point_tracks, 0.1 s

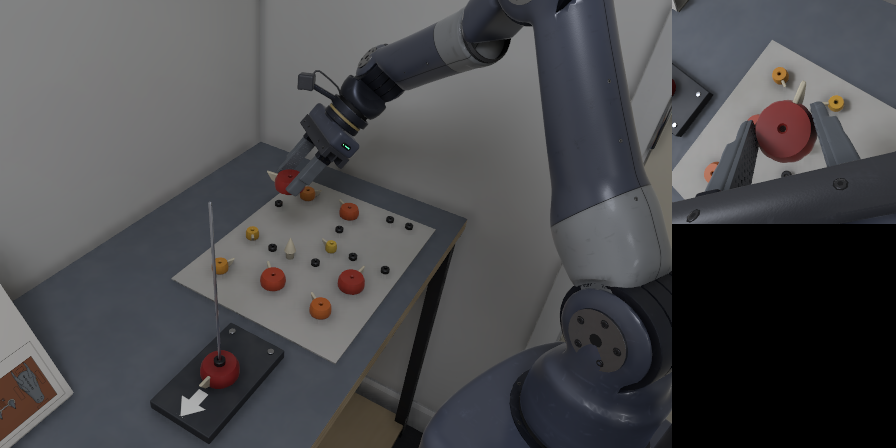R -75 -75 921, -67 70 24, -34 -58 74, 47. Base. Camera 661, 8 -80 -60
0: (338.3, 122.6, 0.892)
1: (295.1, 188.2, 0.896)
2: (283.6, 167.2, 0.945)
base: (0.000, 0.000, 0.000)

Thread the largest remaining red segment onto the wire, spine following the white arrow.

0: (325.3, 110.7, 0.857)
1: (289.5, 183.3, 0.853)
2: (270.6, 166.2, 0.889)
